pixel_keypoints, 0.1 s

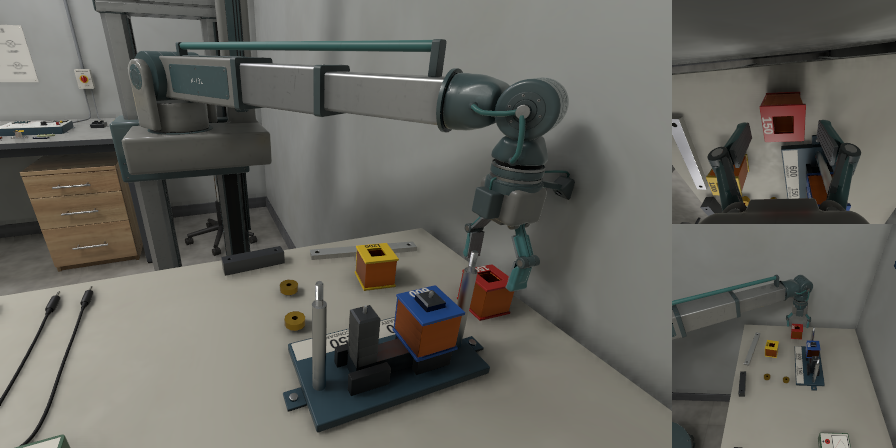R 233 65 526, -2 90 43, 32 41 -86, 82. Camera 349, 2 -91 -42

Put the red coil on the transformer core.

R669475523630559519676613523
